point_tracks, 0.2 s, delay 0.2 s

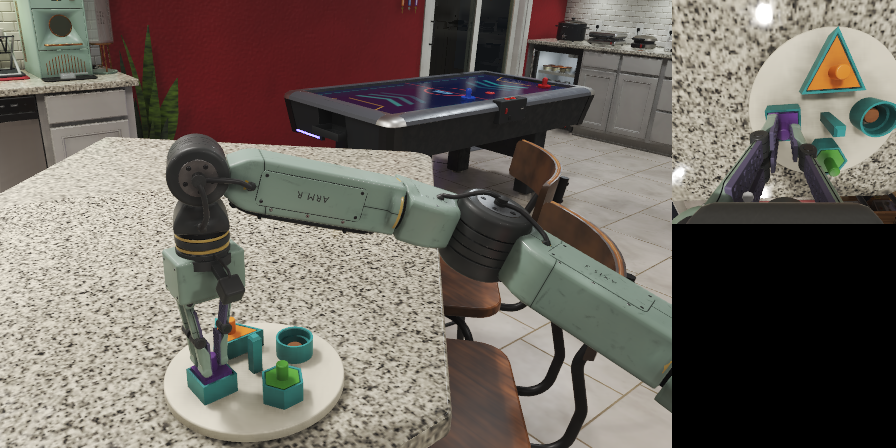R -160 166 743, -2 92 38, 82 -20 54, 14. Base. Camera 514, 2 -92 -38
0: (203.6, 268.5, 0.698)
1: (197.0, 356.7, 0.734)
2: (221.9, 348.1, 0.753)
base: (0.000, 0.000, 0.000)

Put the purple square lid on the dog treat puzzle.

0: (203.8, 272.2, 0.700)
1: (199.1, 359.4, 0.738)
2: (220.3, 352.0, 0.753)
